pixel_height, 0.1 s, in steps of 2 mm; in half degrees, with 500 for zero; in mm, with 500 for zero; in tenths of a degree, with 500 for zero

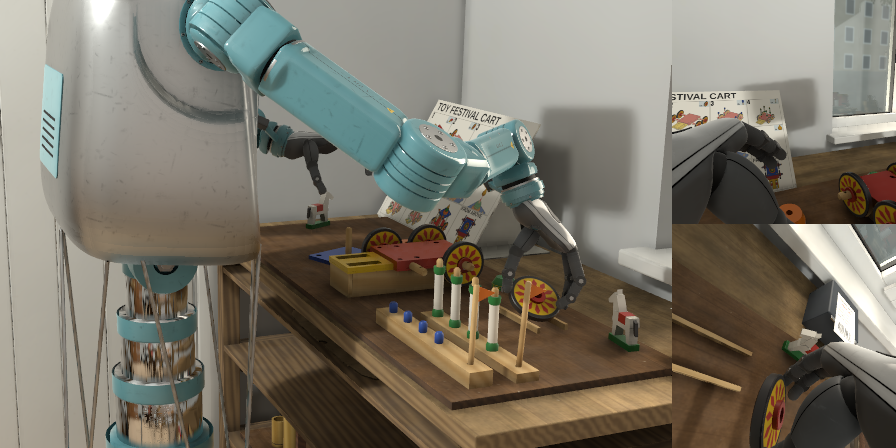R 305 461 1532, -26 94 -21, 96 25 -9, 70, tips 14 5 125, 22 94 125, 4 86 125. L 23 384 2020, 52 65 -56, -85 34 -40, 89, tips 15 5 124, 21 -98 125, 4 -99 125. Base. Camera 1307, 0 23 97, 100 -2 0

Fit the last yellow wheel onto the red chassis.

R516281427517500511485t502516500i499484500m500499500 L344176462500500500499t500500500i500499500m500499500 B500500500
